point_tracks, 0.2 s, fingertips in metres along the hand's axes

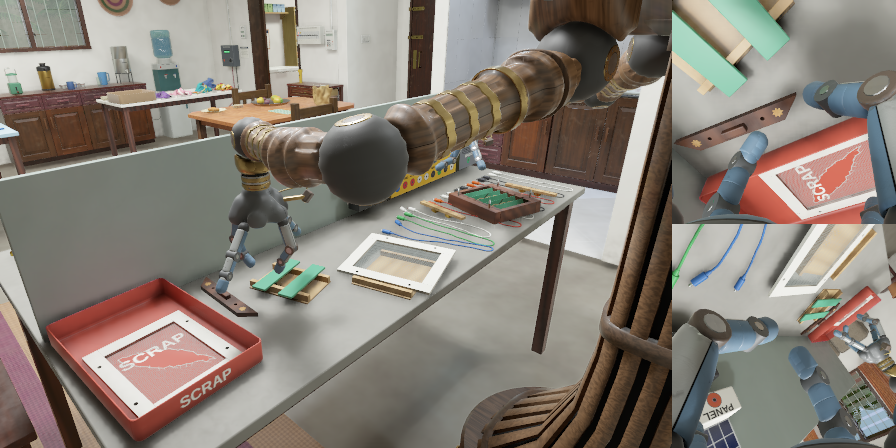R 309 -190 1376, -51 85 -15, -54 -45 -71, 21, tips 0 -21 179, 146 0 158, 0 20 178, -146 0 158. L -161 87 1008, 3 92 39, 90 15 -41, 54, tips 0 37 179, 146 0 157, 0 -37 179, -146 0 157. Base. Camera 1397, -3 -92 -39
0: (454.5, 129.0, 1.394)
1: (438.7, 164.7, 1.390)
2: (433.5, 157.2, 1.361)
3 thumb: (0.000, -0.021, 0.179)
4 index: (0.146, 0.000, 0.158)
5 middle: (0.000, 0.020, 0.178)
6 ring: (-0.146, 0.000, 0.158)
10: (258.3, 212.2, 0.961)
11: (277.3, 265.0, 0.993)
12: (249.8, 259.0, 1.023)
13 thumb: (0.000, 0.037, 0.179)
14 index: (0.146, 0.000, 0.157)
15 middle: (0.000, -0.037, 0.179)
16 ring: (-0.146, 0.000, 0.157)
base: (0.000, 0.000, 0.000)

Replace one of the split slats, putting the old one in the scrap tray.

0: (454.2, 129.1, 1.395)
1: (438.5, 164.8, 1.392)
2: (433.2, 157.3, 1.362)
3 thumb: (0.000, -0.021, 0.178)
5 middle: (0.000, 0.021, 0.179)
10: (258.1, 212.3, 0.961)
11: (277.2, 265.0, 0.994)
12: (249.7, 259.1, 1.024)
13 thumb: (0.000, 0.036, 0.178)
16 ring: (-0.146, 0.000, 0.158)
base: (0.002, -0.042, -0.005)
